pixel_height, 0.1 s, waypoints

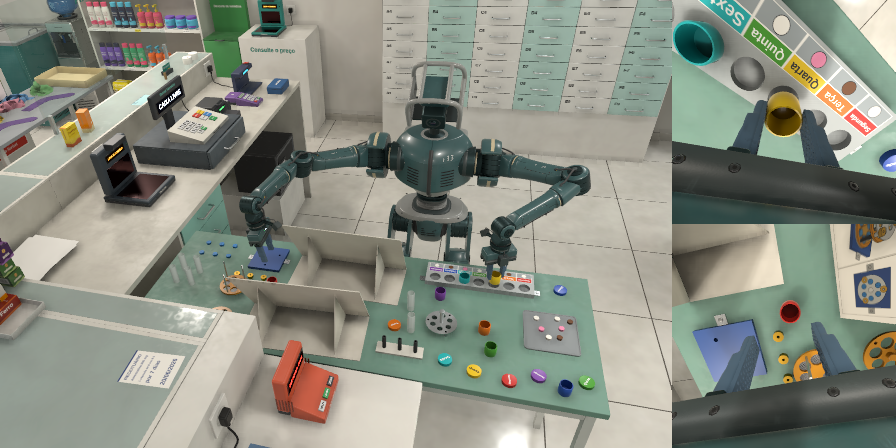R -314 1176 1432, 14 99 -3, -23 0 -97, 58. L 492 1271 1370, 1 100 0, 98 -1 19, 37. Base. Camera 1335, -3 60 80, 100 6 0

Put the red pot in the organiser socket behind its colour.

R270271072497521495500 L494274064500501500495 B500499500
